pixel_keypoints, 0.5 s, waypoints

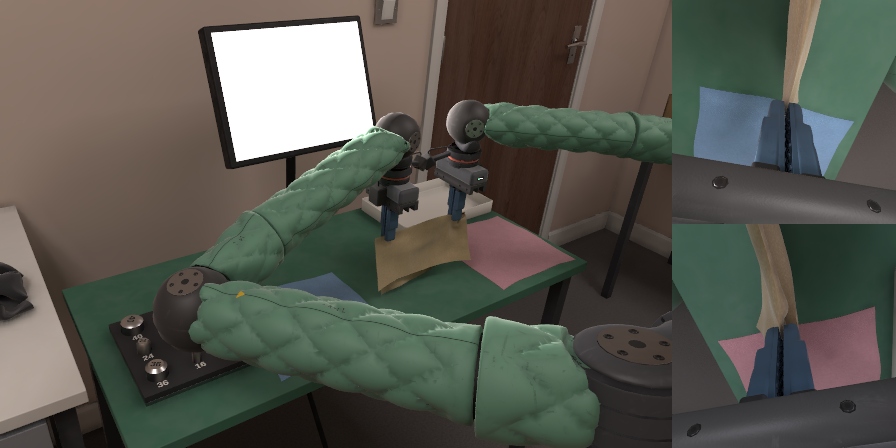R 259 -23 1277, -4 88 48, -53 -43 73, 3. L 106 19 1190, -3 88 48, 53 42 -74, 2. Base. Camera 727, 4 -88 -48

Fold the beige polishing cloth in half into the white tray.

R625398495620477497615473493 L556422494554506496549501493 B500500500
